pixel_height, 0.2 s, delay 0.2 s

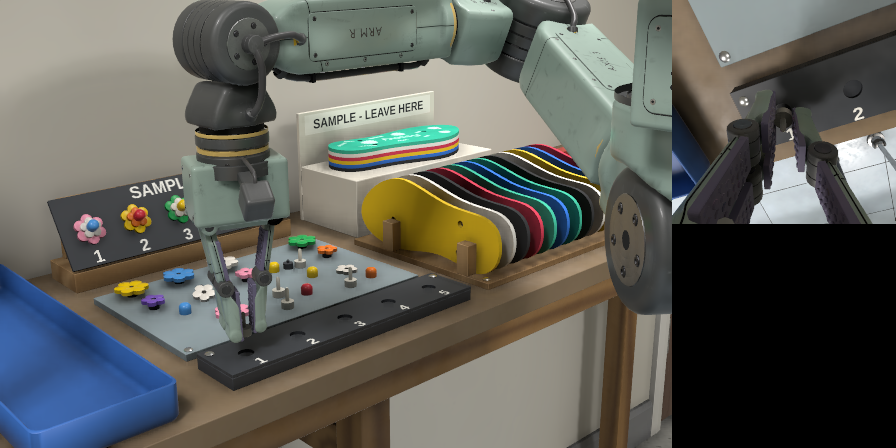R -94 312 749, 0 100 0, 94 0 34, 12. Base. Camera 357, -1 29 96, 100 3 0

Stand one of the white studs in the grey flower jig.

R245333027500500500497 B500500500
